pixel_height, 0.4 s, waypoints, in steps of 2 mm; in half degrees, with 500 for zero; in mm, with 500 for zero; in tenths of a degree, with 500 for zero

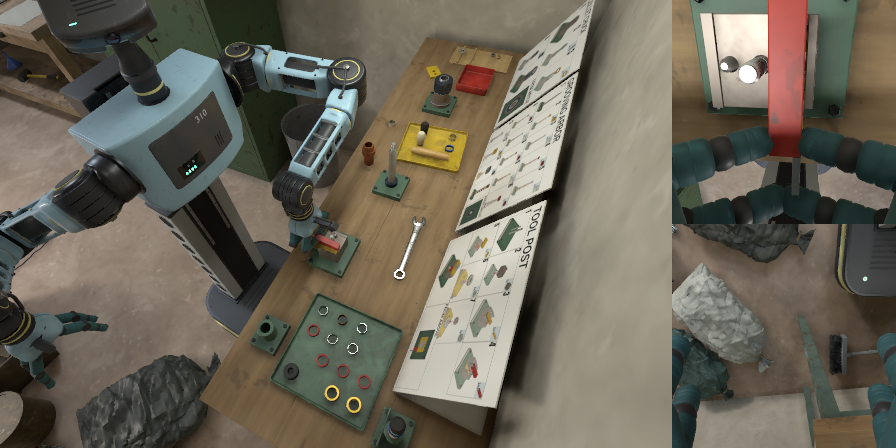R -617 724 208, 0 100 0, 53 0 85, 112, tips 19 -66 131, 19 66 131, -19 66 131, -19 -66 131. L -134 807 508, 4 100 8, -45 9 -89, 10, tips 19 14 108, 19 -13 109, -19 -5 107, -19 5 107. Base. Camera 1741, -7 83 56, 100 9 0

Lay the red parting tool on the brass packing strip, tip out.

R070348508500500500500t500500500i500500500m500500500r500500500 L308239459499500500490t500492495i500511492m500509493r500491493 B500500500
